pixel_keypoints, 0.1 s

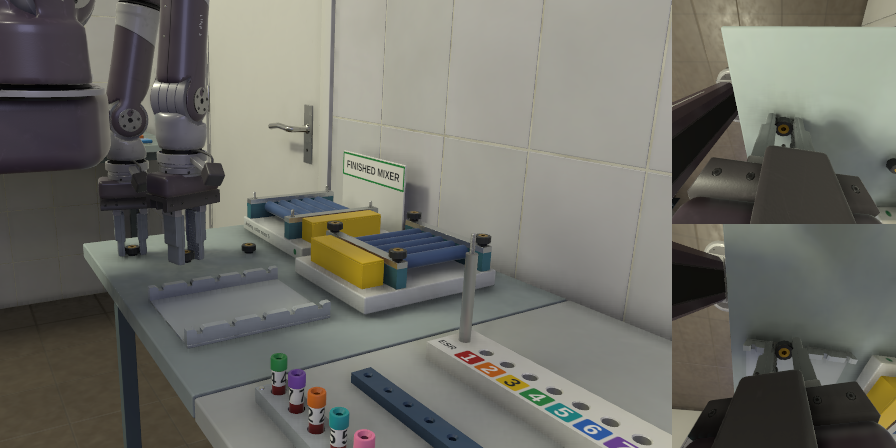R -222 43 919, -2 97 25, 63 -18 76, 25. L -357 40 1084, -3 97 25, 93 -7 35, 25. Base. Camera 339, 3 -97 -25

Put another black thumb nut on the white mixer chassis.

R347422500345542512356539492 L293432500303532496290533504 B500500500
